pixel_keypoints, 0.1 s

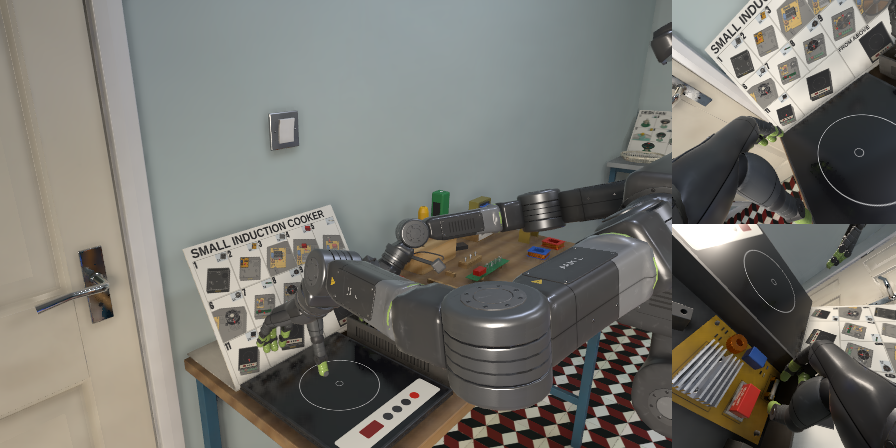R 81 220 1167, -15 87 47, -73 23 -65, 19, tips 16 23 124, 15 70 126, 6 45 62, -11 43 56, -22 42 51. L -62 229 869, 2 95 32, 70 22 -68, 96, tips 15 12 123, 21 -106 124, 4 -106 125, -13 -107 122, -28 -104 102. Base. Camera 627, -2 -95 -32

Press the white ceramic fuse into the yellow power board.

R547571506543627507530637503t500500500i500500500m500499506r500498504l501499500 L461601500486714500443675500 B500500500
